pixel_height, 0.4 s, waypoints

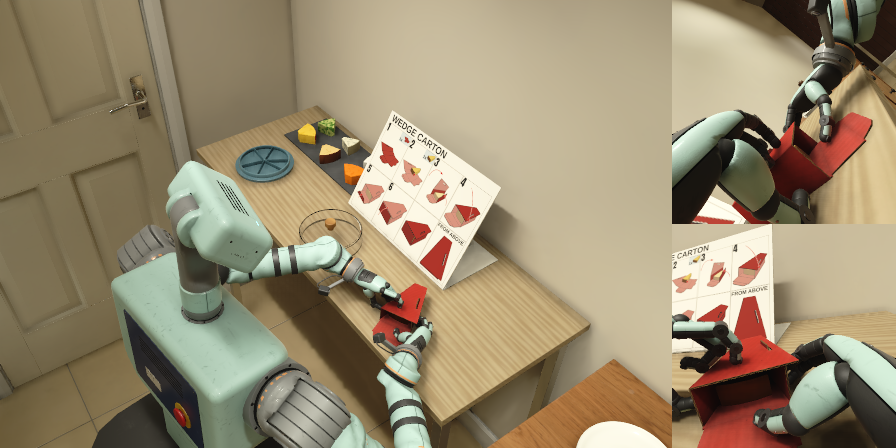R 149 1233 1024, -26 52 82, 90 -17 40, 41, tips 14 13 104, 18 66 105, 3 66 105. L 113 1222 1071, 52 81 -27, -67 58 46, 34, tips 13 -7 93, 13 -71 94, 5 -37 62. Base. Camera 1249, -1 66 75, 100 2 0

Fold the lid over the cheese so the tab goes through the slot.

R406327012500500499502t490497499i501496500m500500500 L391308025500500500503t500503502i500497503m499500500
